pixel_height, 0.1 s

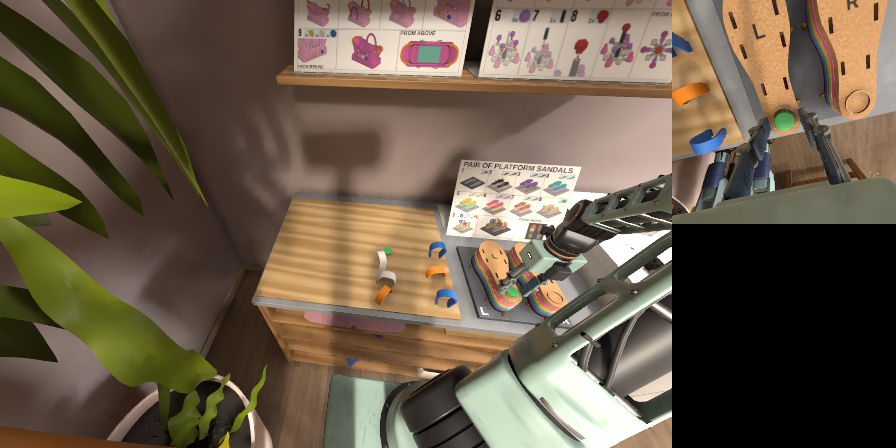R 519 605 330, 0 100 0, 99 0 -11, 52. Base. Camera 715, 0 72 70, 100 0 0

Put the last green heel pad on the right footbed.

R514284123500500500500 B500500500
